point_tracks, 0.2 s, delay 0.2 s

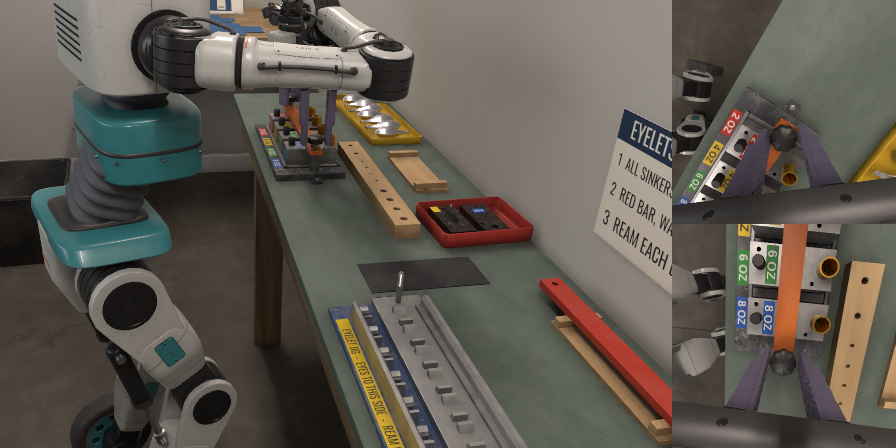R -42 -177 1434, -6 89 45, 98 -3 19, 38. L -113 -311 1697, -6 89 44, 57 -34 75, 38. Base. Camera 566, 6 -89 -44
0: (317.8, 81.7, 1.381)
1: (301.1, 138.3, 1.429)
2: (328.6, 138.2, 1.440)
10: (290.5, 48.4, 1.644)
11: (296.3, 94.9, 1.719)
12: (281.8, 99.6, 1.675)
base: (0.000, 0.000, 0.000)

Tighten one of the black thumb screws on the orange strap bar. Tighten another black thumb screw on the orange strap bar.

0: (317.7, 81.8, 1.380)
1: (310.2, 137.6, 1.436)
2: (319.5, 139.0, 1.432)
10: (290.4, 48.3, 1.644)
11: (292.7, 96.8, 1.702)
12: (285.5, 97.6, 1.693)
